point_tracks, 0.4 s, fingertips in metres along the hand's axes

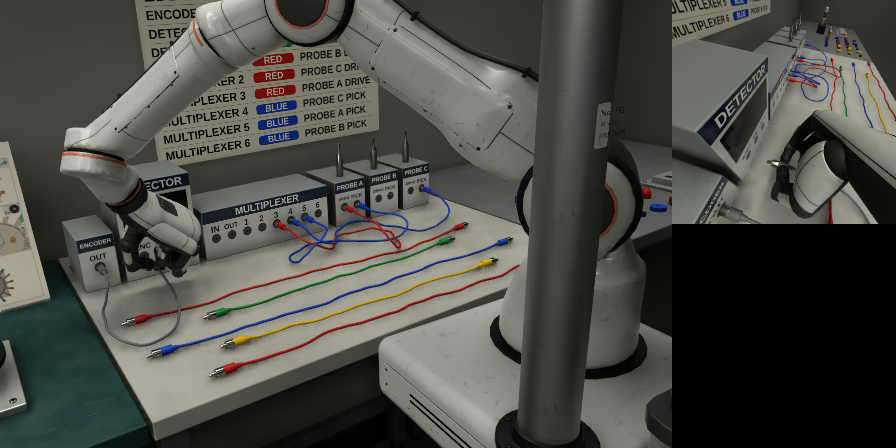R -323 85 1115, -32 77 55, 86 -1 52, 0, tips 25 51 154, 27 78 157, 9 64 89, -15 61 79, -31 59 72. Base. Camera 482, -4 -94 -34
0: (167.1, 218.6, 1.049)
1: (149.8, 270.3, 1.110)
2: (161.0, 269.7, 1.120)
3 thumb: (0.025, 0.051, 0.154)
4 index: (0.027, 0.078, 0.157)
5 middle: (0.009, 0.064, 0.089)
6 ring: (-0.015, 0.061, 0.079)
7 little: (-0.031, 0.059, 0.072)
base: (0.000, 0.000, 0.000)

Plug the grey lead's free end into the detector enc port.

0: (164.6, 217.9, 1.059)
1: (147.4, 268.4, 1.122)
2: (158.5, 267.9, 1.132)
3 thumb: (0.025, 0.055, 0.153)
4 index: (0.027, 0.073, 0.155)
5 middle: (0.009, 0.063, 0.089)
6 ring: (-0.015, 0.061, 0.080)
7 little: (-0.030, 0.059, 0.072)
